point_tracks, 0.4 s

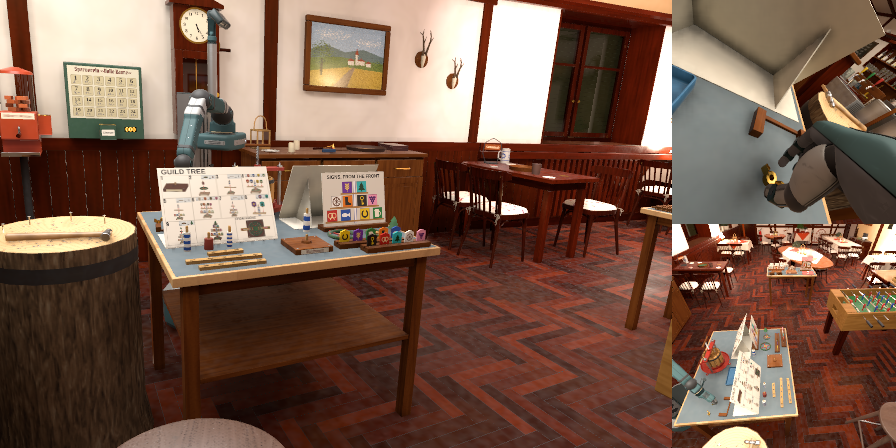R -666 -35 2053, -6 97 25, -7 24 -97, 17, tips 15 25 124, 16 69 126, 6 44 74. Base. Camera 1311, 5 -97 -25
0: (176.3, 186.6, 2.024)
1: (178.7, 213.6, 2.071)
2: (175.4, 215.6, 2.036)
3: (0.015, 0.025, 0.124)
4: (0.016, 0.069, 0.126)
5: (0.006, 0.044, 0.074)
base: (0.000, 0.000, 0.000)

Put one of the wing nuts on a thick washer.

0: (176.3, 191.3, 2.028)
1: (178.6, 218.2, 2.076)
2: (175.3, 220.2, 2.040)
3: (0.015, 0.024, 0.124)
4: (0.016, 0.069, 0.125)
